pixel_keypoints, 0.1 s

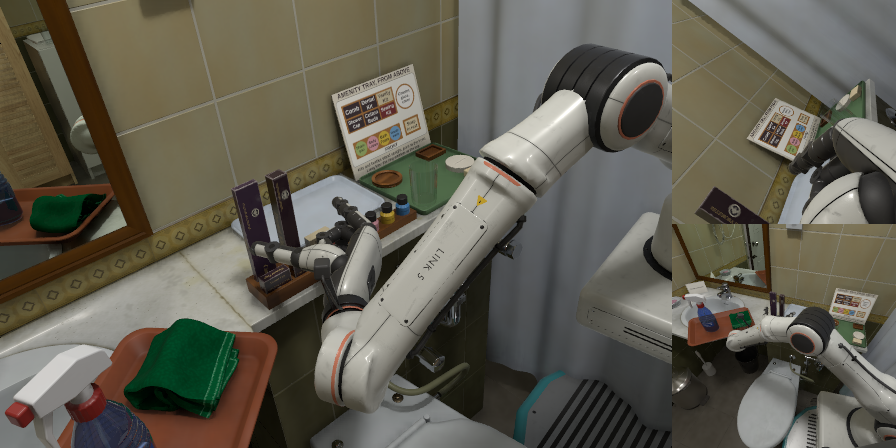R -52 3 835, -66 -35 66, 74 -44 51, 99, tips 21 -16 175, 22 148 176, 9 62 106, -14 57 94, -30 55 85. Base. Camera 577, -12 -83 -55

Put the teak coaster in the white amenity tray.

R518537492438521495492475493t500509501i500497501m500500500r500500500l500500500 B500500500
